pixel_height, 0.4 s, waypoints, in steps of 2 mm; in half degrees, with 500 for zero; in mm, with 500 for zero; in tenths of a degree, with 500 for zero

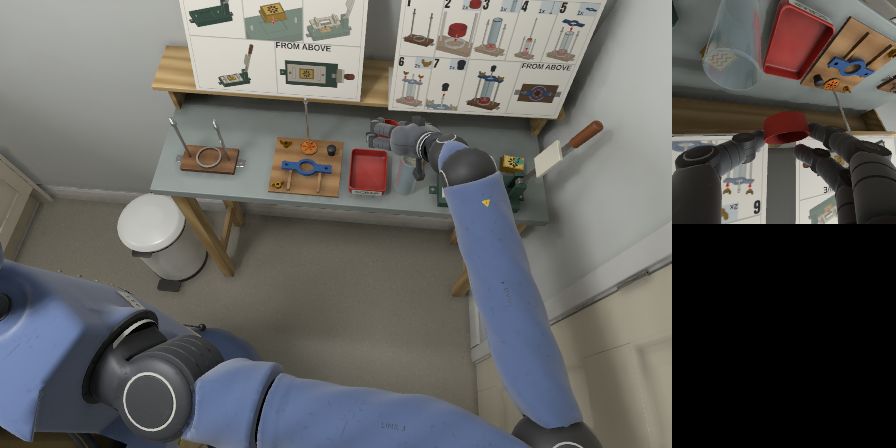R 136 837 661, -30 62 73, -95 -16 -25, 42, tips 0 -34 176, 15 39 179, -15 24 176. Base. Camera 1856, 1 90 44, 100 -1 0

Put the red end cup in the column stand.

R347123515500482500485t500511498i500483497m500501500 B500500500
